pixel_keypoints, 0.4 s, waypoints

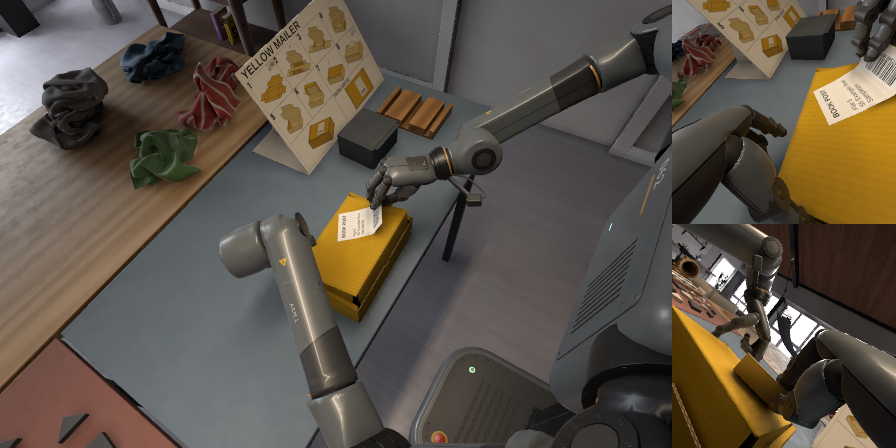R 80 -45 821, -53 52 67, -84 -22 -49, 0, tips 16 34 123, 23 46 124, 6 46 125, -14 43 56. L -63 71 823, 39 58 72, 17 72 -67, 68, tips 17 11 121, 29 -103 124, 6 -44 75, -13 -40 67. Base. Camera 794, -10 -55 -83

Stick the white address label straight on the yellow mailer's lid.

R575413501541468501533464501t502512496i500495497m500495497r500500500 L440502503471575507466528501t500497501i501499500m500500500r500500500 B500500500
